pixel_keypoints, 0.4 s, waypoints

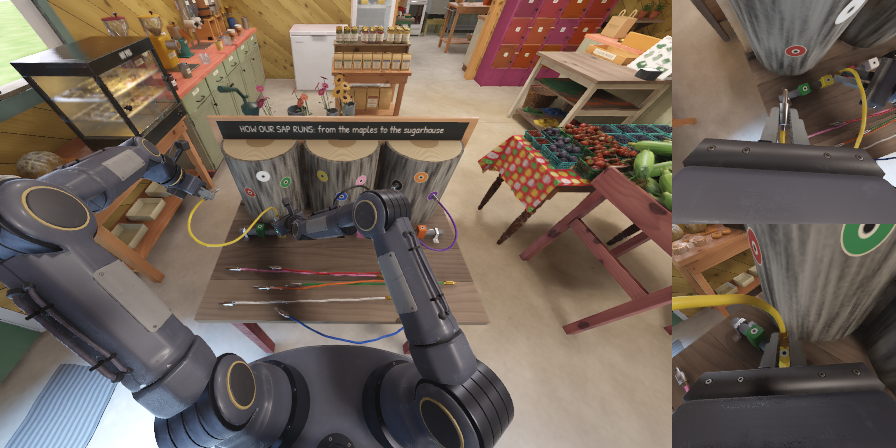R -221 -22 878, -58 -18 80, 75 -51 43, 12. L -415 -94 723, 18 27 95, 90 34 -27, 14. Base. Head 0 50. Camera 773, 0 -64 -77

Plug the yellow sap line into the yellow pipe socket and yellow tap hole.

R456506524441499525445495519 L340429500373457503370454498 B500500500
